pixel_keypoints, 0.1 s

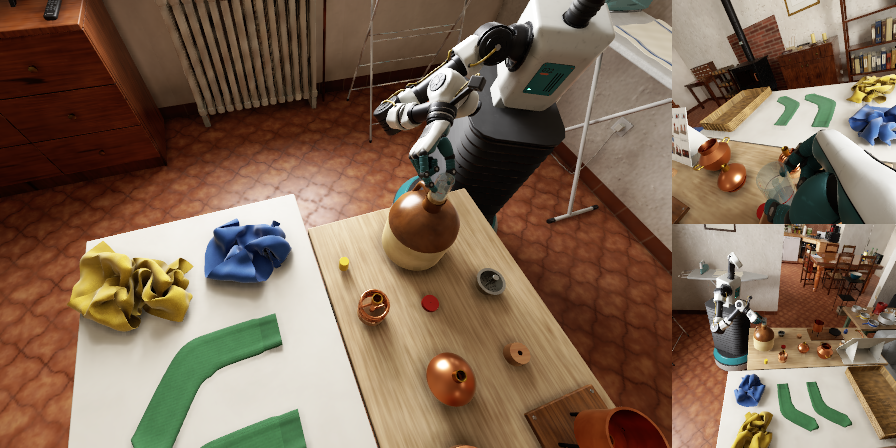R 235 -90 684, 35 93 11, -89 36 -29, 16, tips 18 26 123, 16 71 125, 6 43 68, -10 40 60, -21 40 55. Base. Camera 794, 5 -53 -85

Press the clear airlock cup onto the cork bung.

R585366510605440509599445515t502541480i507454477m500500497r500500497l500500499 B500500500
